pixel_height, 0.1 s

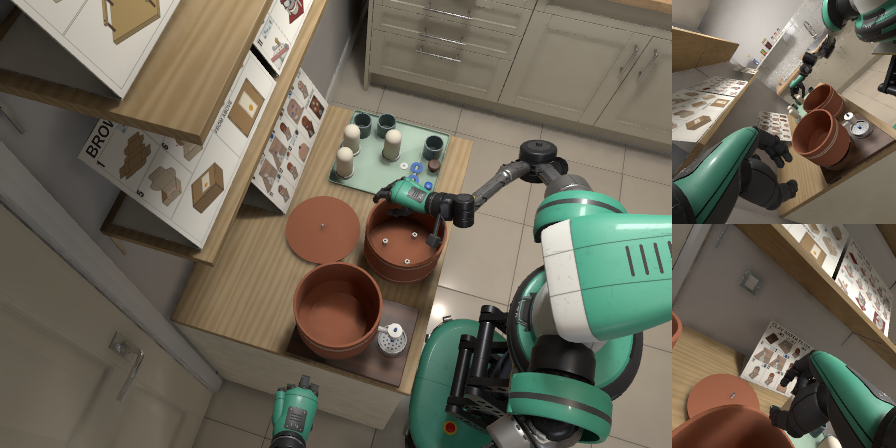R 118 1328 692, -46 86 20, -74 -50 45, 19, tips 15 23 124, 16 70 125, 6 43 75, -10 40 66, -22 39 60. L -69 1168 180, -10 95 29, -25 26 -93, 24, tips 15 -27 124, 24 -66 126, 7 -66 125, -10 -41 66, -22 -39 60. Base. Camera 1556, 0 90 43, 100 0 0

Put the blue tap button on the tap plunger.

R389199223493518500499t500500501i500500500m500500500r500500501l501500499 L301402388500500500501t500500500i500500500m500499500r500500499l500500500 B500500500
